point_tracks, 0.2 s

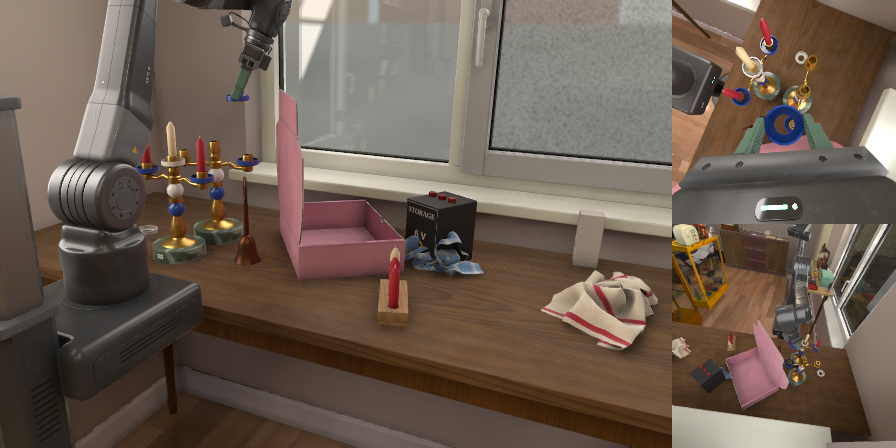R -241 -321 1371, -42 87 25, -7 -31 95, 55. Base. Camera 1373, 2 -95 -31
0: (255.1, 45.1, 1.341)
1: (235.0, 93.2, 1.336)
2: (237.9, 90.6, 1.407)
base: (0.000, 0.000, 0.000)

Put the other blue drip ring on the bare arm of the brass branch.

0: (239.8, 57.3, 1.373)
1: (221.6, 104.3, 1.368)
2: (222.0, 101.6, 1.429)
